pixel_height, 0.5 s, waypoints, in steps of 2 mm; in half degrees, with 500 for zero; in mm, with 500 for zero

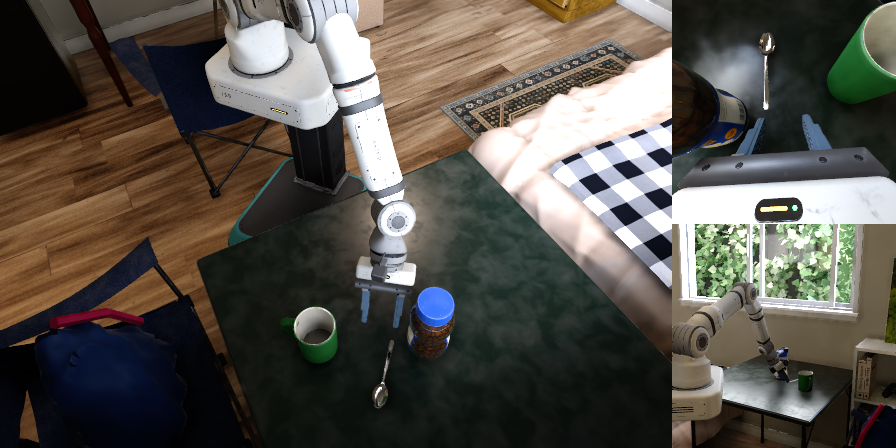R 37 877 422, -12 85 -51, -98 -2 20, 52. Camera 1610, -5 80 60, 100 6 0

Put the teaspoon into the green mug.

R372331366513487501513
